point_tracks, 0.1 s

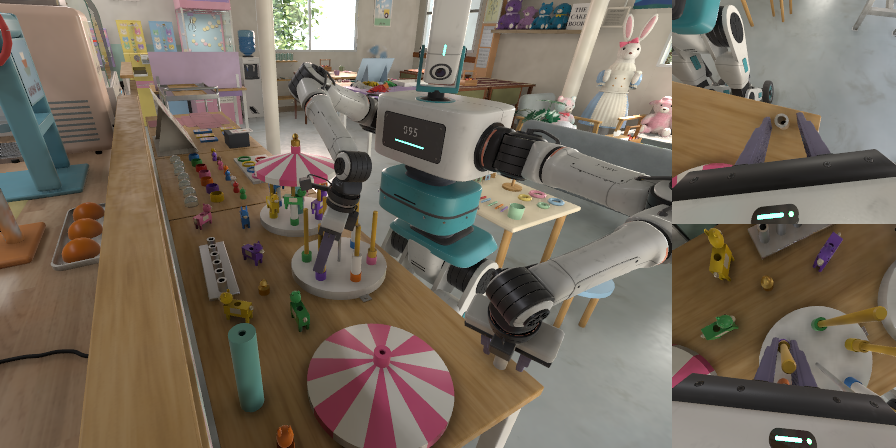R -37 95 827, -28 82 51, 18 -47 86, 20. L 315 244 644, 30 58 76, 76 33 -56, 47. Base. Camera 549, 2 -88 -48
0: (333.2, 221.7, 0.766)
1: (317.5, 267.6, 0.810)
2: (321.3, 257.9, 0.844)
10: (508.8, 331.9, 0.553)
11: (522.9, 363.9, 0.625)
12: (485.5, 344.5, 0.662)
base: (0.000, 0.000, 0.000)

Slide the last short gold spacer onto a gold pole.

0: (333.2, 222.4, 0.767)
1: (318.5, 265.7, 0.819)
2: (320.3, 260.9, 0.837)
10: (508.7, 332.0, 0.553)
11: (522.8, 364.0, 0.625)
12: (485.4, 344.5, 0.662)
